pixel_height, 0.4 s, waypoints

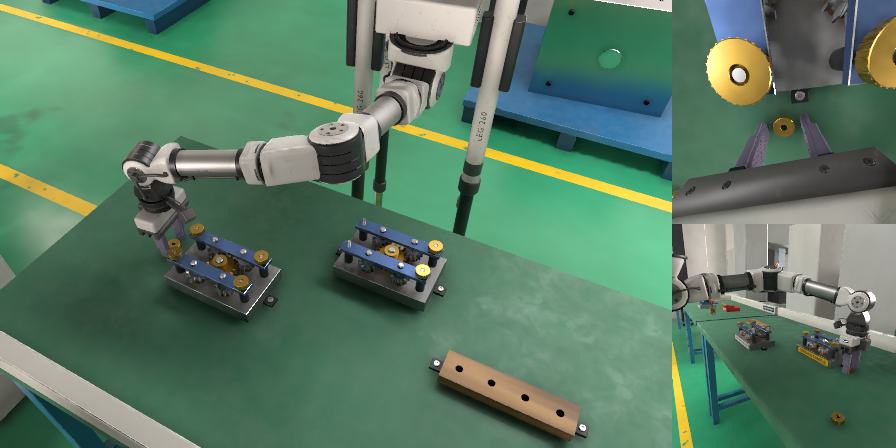R -357 869 766, 0 100 0, -37 0 -93, 44. Base. Camera 887, -1 73 69, 100 1 0

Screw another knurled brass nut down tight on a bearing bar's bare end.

R172242019500500500475
